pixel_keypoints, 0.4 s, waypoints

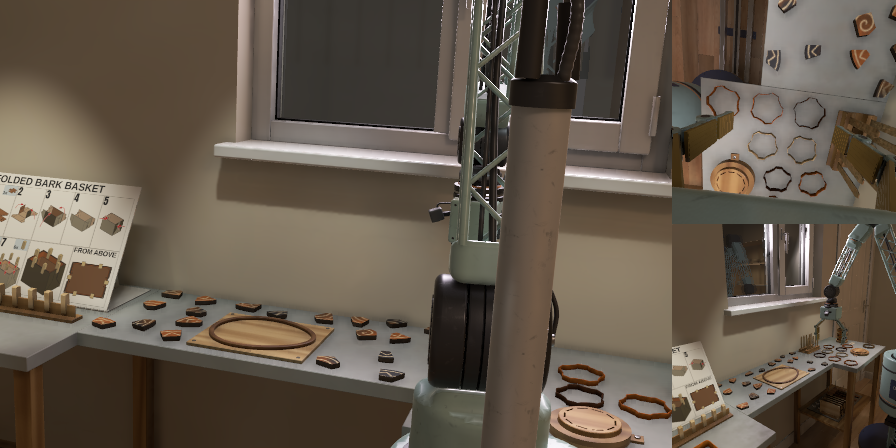R 244 186 1474, -5 98 20, 31 -18 93, 176. Base. Camera 586, 5 -98 -21

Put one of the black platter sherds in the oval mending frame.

R635563501620683500637633503 B500500500
